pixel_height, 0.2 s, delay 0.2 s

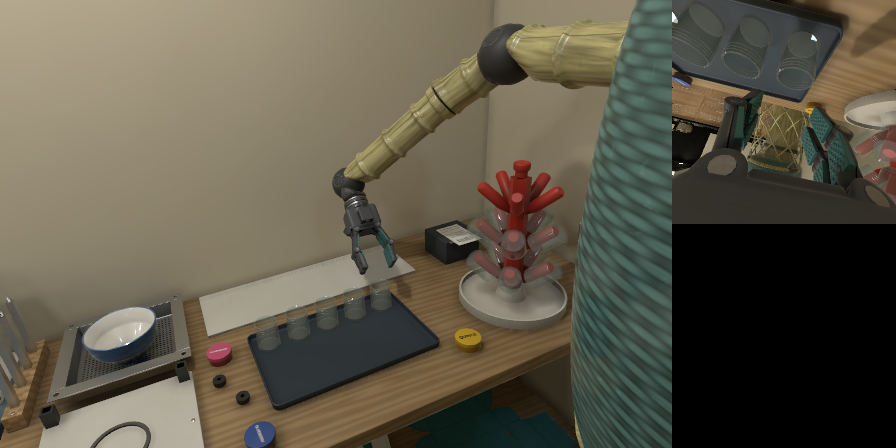R 50 541 930, 23 64 -73, 95 0 30, 62. Camera 673, -4 42 91, 100 9 0

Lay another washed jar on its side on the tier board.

R376263126501500500500
